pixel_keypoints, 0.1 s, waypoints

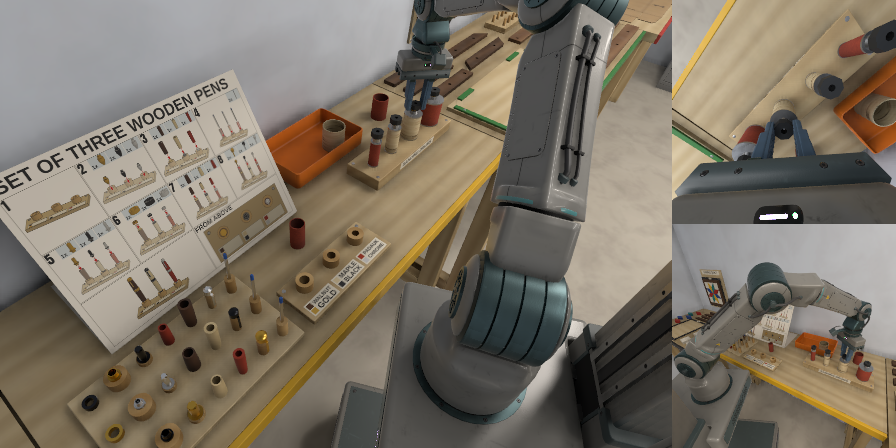R 185 -281 978, -5 68 73, -98 10 -15, 25. Base. Camera 1495, 5 -68 -73

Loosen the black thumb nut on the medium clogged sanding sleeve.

R589247500590320502568323498 B500500500
